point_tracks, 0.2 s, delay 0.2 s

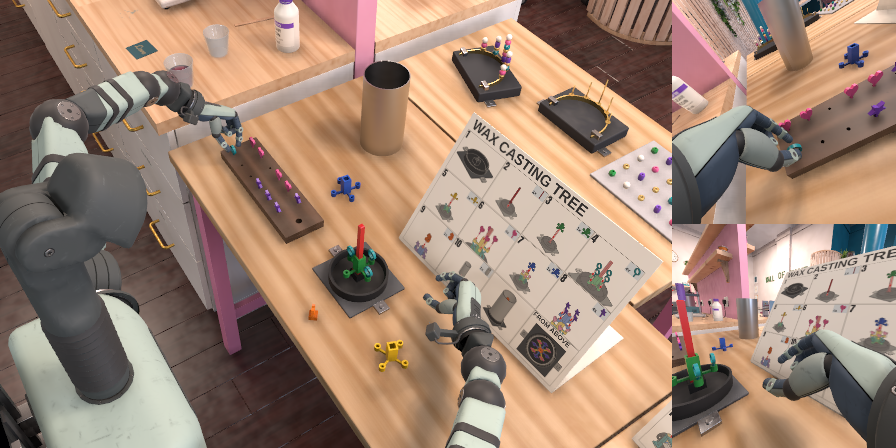R 178 115 1242, -56 -15 81, 55 -80 23, 17, tips 13 19 105, 13 59 105, 5 37 62, -8 34 56. L -228 -175 1519, 24 82 53, -76 49 -42, 5, tips 12 -27 105, 13 -52 106, 5 -37 62, -8 -34 56. Base. Camera 1093, 1 -65 -76
0: (483.2, 303.5, 1.145)
1: (428.9, 295.5, 1.238)
2: (439.4, 278.7, 1.247)
3: (0.013, 0.019, 0.105)
4: (0.013, 0.059, 0.105)
5: (0.005, 0.037, 0.062)
6: (-0.008, 0.034, 0.056)
10: (213.6, 93.6, 1.455)
11: (226.8, 146.1, 1.513)
12: (236.3, 141.0, 1.524)
13: (0.012, -0.027, 0.105)
14: (0.013, -0.052, 0.106)
15: (0.005, -0.037, 0.062)
16: (-0.008, -0.034, 0.056)
base: (0.000, 0.000, 0.000)

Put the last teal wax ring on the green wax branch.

0: (487.1, 302.8, 1.147)
1: (431.1, 295.6, 1.238)
2: (441.2, 278.7, 1.247)
4: (0.012, 0.059, 0.105)
10: (213.6, 96.8, 1.461)
11: (226.9, 148.9, 1.519)
12: (236.4, 143.7, 1.530)
13: (0.012, -0.026, 0.105)
15: (0.005, -0.036, 0.062)
